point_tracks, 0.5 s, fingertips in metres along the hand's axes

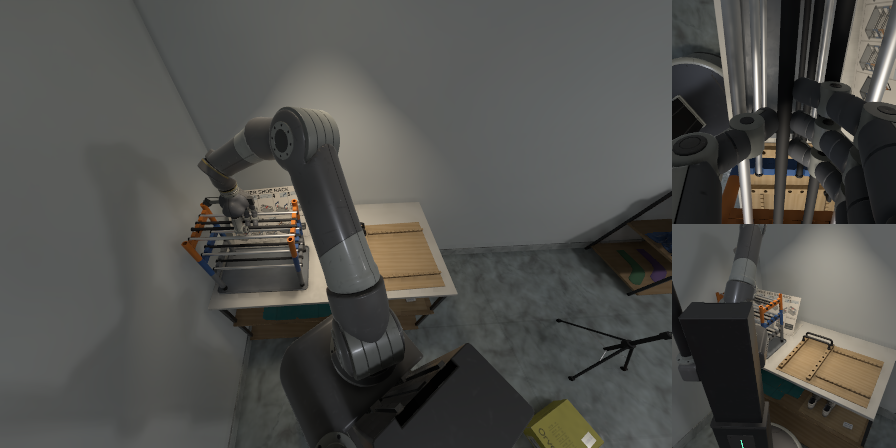R -351 8 878, 0 64 77, -4 -77 64, 7, tips 0 -16 175, 30 15 178, 0 15 178, -30 15 178. Base. Head -35 50. Camera 1060, 0 -64 -77
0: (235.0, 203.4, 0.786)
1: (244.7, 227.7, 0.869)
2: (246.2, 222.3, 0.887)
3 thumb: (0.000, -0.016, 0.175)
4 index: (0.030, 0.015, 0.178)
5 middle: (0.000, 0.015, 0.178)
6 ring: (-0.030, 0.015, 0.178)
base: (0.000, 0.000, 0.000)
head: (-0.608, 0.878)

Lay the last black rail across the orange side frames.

0: (235.8, 204.8, 0.791)
1: (245.5, 228.1, 0.877)
2: (246.5, 224.2, 0.890)
3 thumb: (0.000, -0.013, 0.174)
4 index: (0.030, 0.012, 0.177)
5 middle: (0.000, 0.012, 0.177)
6 ring: (-0.030, 0.013, 0.177)
